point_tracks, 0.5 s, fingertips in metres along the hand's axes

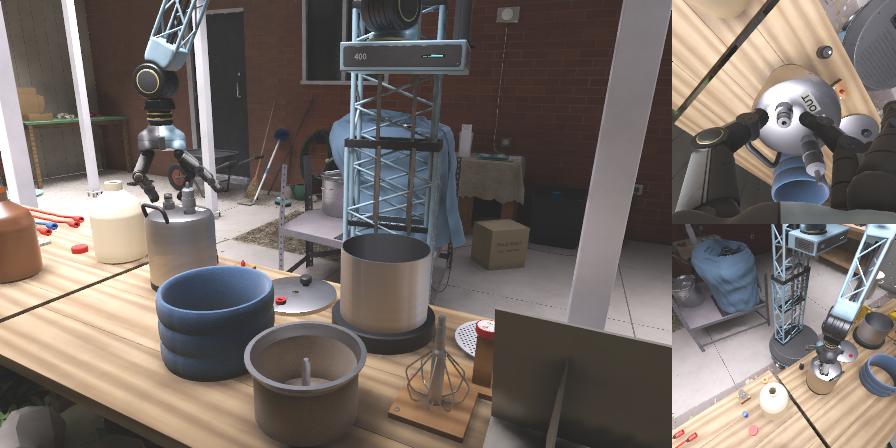R -437 -80 1165, -1 96 29, 94 -9 32, 41, tips 0 -33 176, 30 124 157, 0 31 178, -30 124 157. Camera 507, 1 -96 -29
0: (162.0, 145.9, 1.130)
1: (154.0, 193.1, 1.155)
2: (179.2, 191.6, 1.174)
3 thumb: (0.000, -0.033, 0.176)
4 index: (0.030, 0.124, 0.157)
5 middle: (0.000, 0.031, 0.178)
6 ring: (-0.030, 0.124, 0.157)

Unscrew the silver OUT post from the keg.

0: (163.2, 153.5, 1.135)
1: (157.2, 200.0, 1.165)
2: (178.4, 199.2, 1.175)
3 thumb: (0.000, -0.031, 0.176)
4 index: (0.030, 0.125, 0.157)
5 middle: (0.000, 0.029, 0.178)
6 ring: (-0.030, 0.125, 0.157)
